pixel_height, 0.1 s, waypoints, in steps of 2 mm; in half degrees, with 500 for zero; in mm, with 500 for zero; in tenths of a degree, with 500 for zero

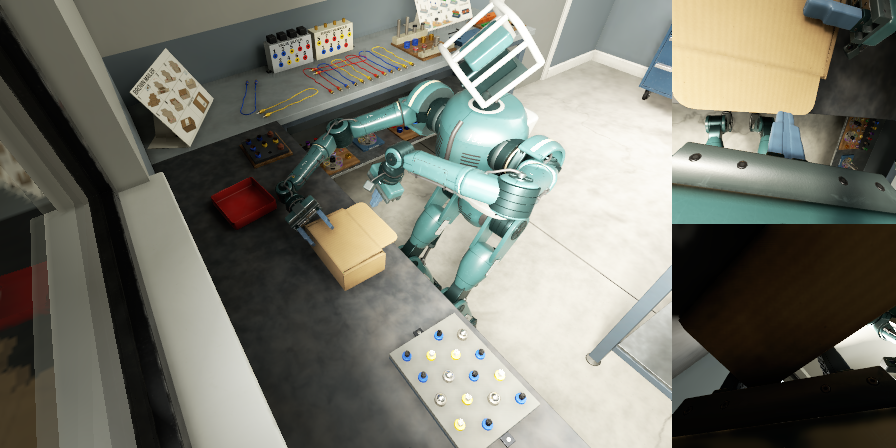R -99 855 785, 56 12 -82, 77 -44 47, 66. L 68 795 850, -29 94 17, -45 -29 85, 0. Base. Camera 1831, -4 72 69, 100 6 0

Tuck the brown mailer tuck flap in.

R320233487500499502500 L372200518500500501500 B500500500
